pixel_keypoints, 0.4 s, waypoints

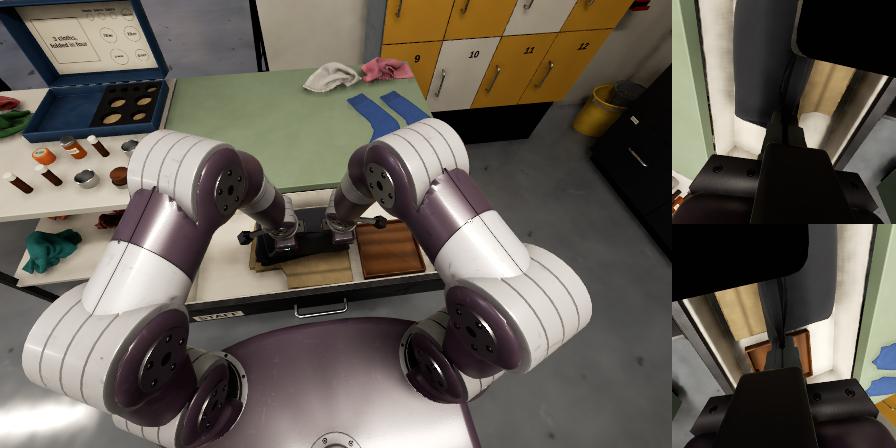R 8 25 806, -4 26 97, -13 -96 25, 5. L -122 37 797, -4 25 97, 14 96 -24, 10. Base. Head -8 58. Camera 867, 0 -53 -85

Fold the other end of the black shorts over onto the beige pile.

R505513516504530517502520514 L449522516455539517454526514 B501500500
